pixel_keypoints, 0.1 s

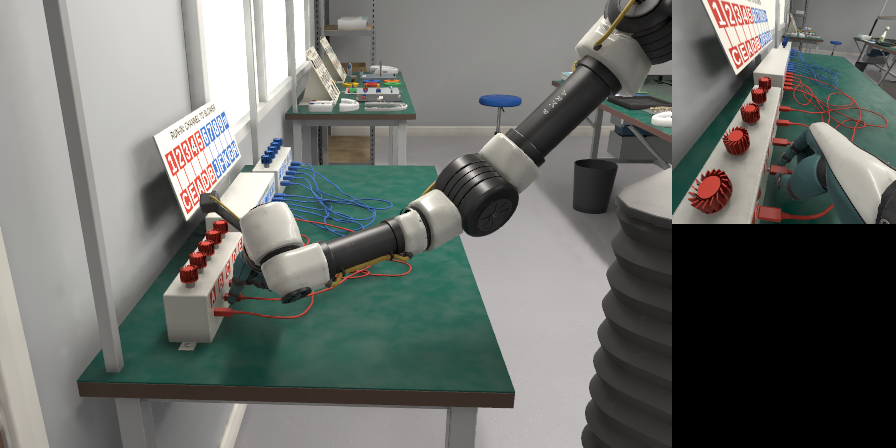R -169 114 1010, -49 76 44, 27 -35 90, 1, tips 12 35 124, 16 58 127, 7 45 62, -10 43 56, -22 42 51. Base. Camera 507, -1 -94 -35

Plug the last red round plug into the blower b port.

R429521500395605498402595502t499496500i499505500m500500500r500500500l500500500 B500500500
